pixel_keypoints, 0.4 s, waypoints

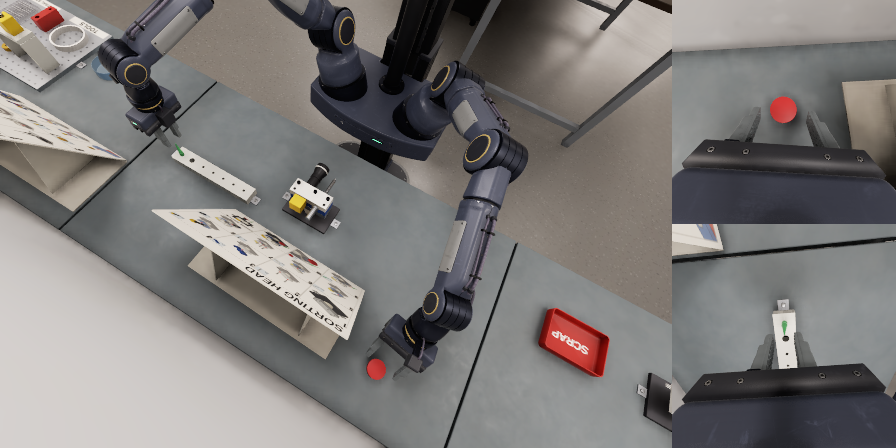R -437 -230 810, -9 39 92, 49 -78 38, 28. L 110 317 699, -44 71 56, -76 -62 19, 66. Base. Camera 1648, 9 -39 -92

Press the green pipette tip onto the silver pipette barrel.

R326348582339400572351382570 L577666500 B500500500
